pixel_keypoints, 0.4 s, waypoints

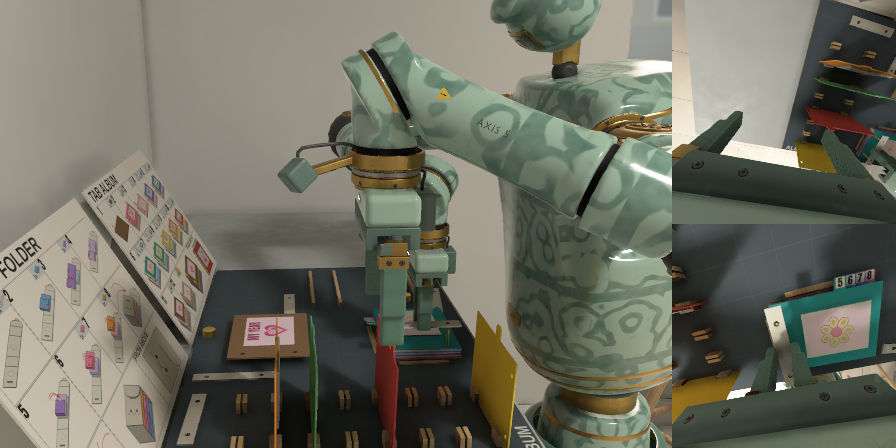R 133 146 1023, 0 96 27, -7 -26 96, 19. L 45 78 642, 0 96 27, -6 -27 96, 110. Base. Camera 1266, 0 -96 -26

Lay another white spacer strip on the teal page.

R587538502586653511583645493 L548438500 B500500500
